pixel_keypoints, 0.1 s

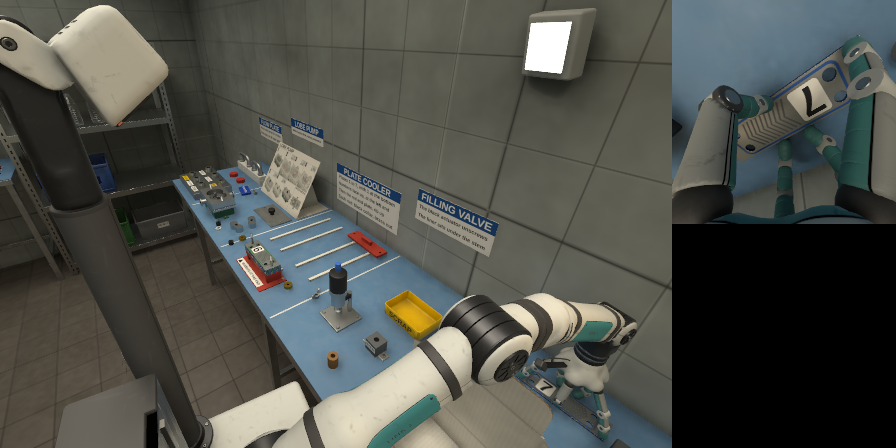R 565 423 796, 0 86 51, 80 -30 52, 50, tips 0 -32 146, 89 -29 145, 18 28 146, -18 28 146, -91 -30 144. Base. Camera 786, 0 -86 -51

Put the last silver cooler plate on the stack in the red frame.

R746703493722759499732740489t500508497i500500500m498494498r502494498l501501501 B500500500
